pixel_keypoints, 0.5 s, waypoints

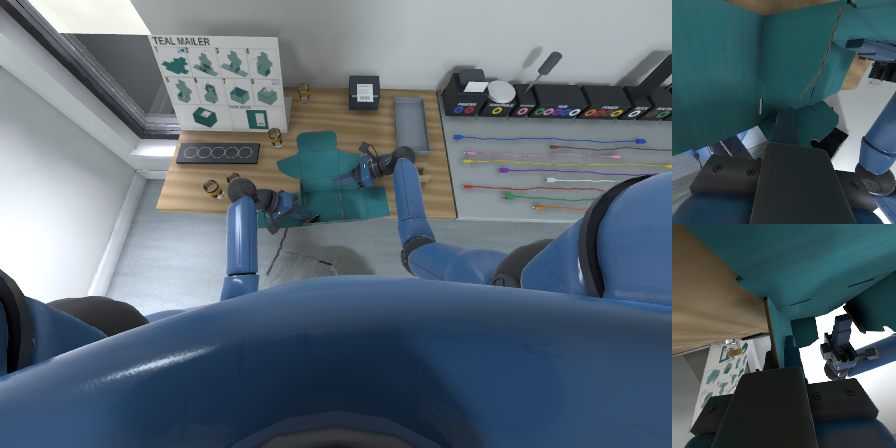R 5 -148 844, -89 22 41, 0 89 -46, 7. L -92 -28 811, 70 25 67, 71 -31 -63, 0. Base. Camera 1562, 0 -37 -93

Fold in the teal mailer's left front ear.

R533419502499432499499437504 L438470504473483499467488507
